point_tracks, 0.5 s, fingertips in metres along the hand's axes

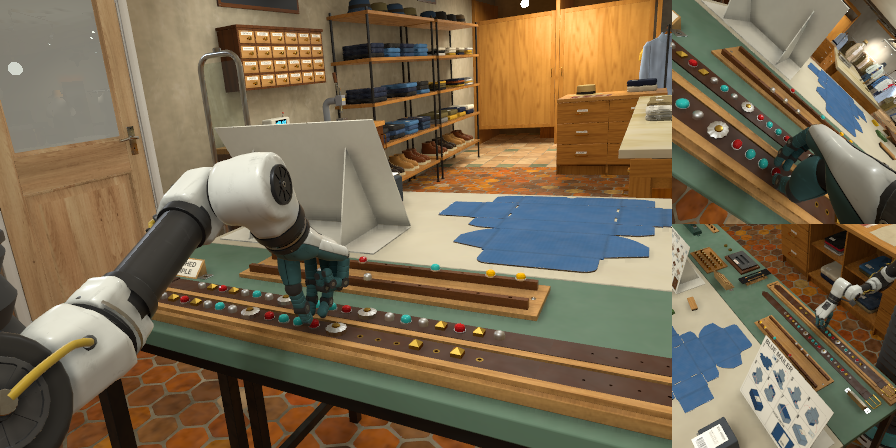R -33 118 698, 10 96 27, 47 -29 84, 9, tips 15 34 124, 24 57 125, 6 59 125, -10 40 62, -21 39 56. Base. Camera 343, -10 -96 -27
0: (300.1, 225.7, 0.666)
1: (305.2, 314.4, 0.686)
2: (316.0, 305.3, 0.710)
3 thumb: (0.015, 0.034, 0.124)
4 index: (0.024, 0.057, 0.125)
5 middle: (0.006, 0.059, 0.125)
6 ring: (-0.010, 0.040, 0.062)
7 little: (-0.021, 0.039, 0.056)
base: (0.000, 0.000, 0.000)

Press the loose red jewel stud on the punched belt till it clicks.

0: (299.3, 225.8, 0.665)
1: (306.2, 313.1, 0.689)
2: (313.6, 306.8, 0.706)
3 thumb: (0.016, 0.046, 0.123)
4 index: (0.023, 0.049, 0.125)
5 middle: (0.006, 0.050, 0.124)
6 ring: (-0.010, 0.040, 0.067)
7 little: (-0.021, 0.039, 0.059)
